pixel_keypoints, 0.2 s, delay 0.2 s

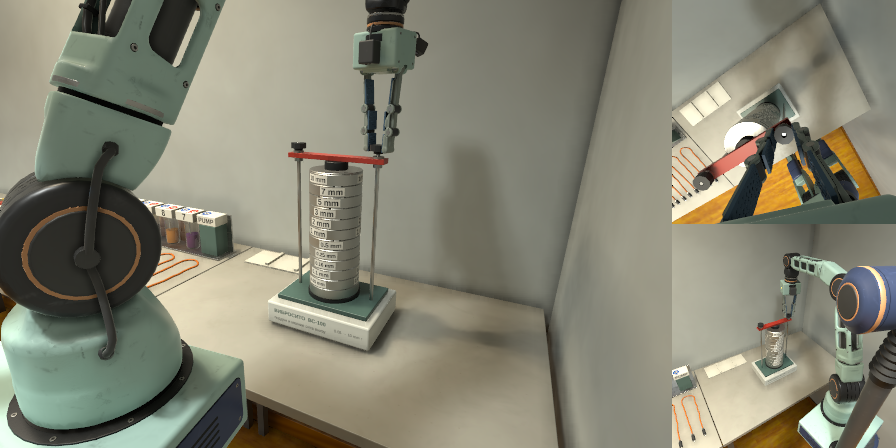R 81 -157 688, -2 95 31, 73 22 -65, 29. Base. Camera 465, 2 -95 -31

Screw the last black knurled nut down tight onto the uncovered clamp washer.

R545275502540376506543378497
